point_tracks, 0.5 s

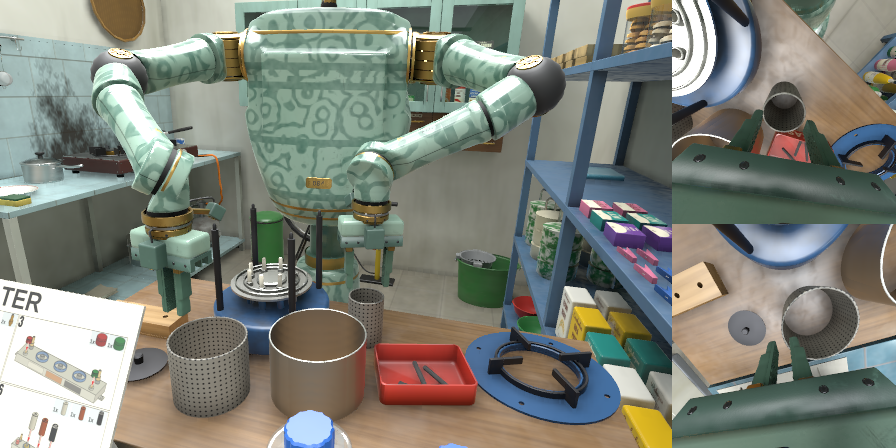R -247 125 651, -3 95 30, 92 14 -36, 18. L 59 104 783, -3 95 30, 99 -1 13, 57. Base. Camera 463, 2 -95 -30
0: (168.4, 230.3, 0.615)
1: (165.9, 301.0, 0.658)
2: (185.0, 306.2, 0.645)
10: (369.7, 217.1, 0.747)
11: (386.6, 278.2, 0.788)
12: (345.9, 279.5, 0.777)
base: (0.000, 0.000, 0.000)

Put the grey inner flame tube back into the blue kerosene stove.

0: (168.3, 230.3, 0.615)
1: (165.9, 301.1, 0.658)
2: (185.0, 306.2, 0.645)
10: (367.7, 234.1, 0.756)
11: (391.2, 293.1, 0.799)
12: (339.0, 295.7, 0.786)
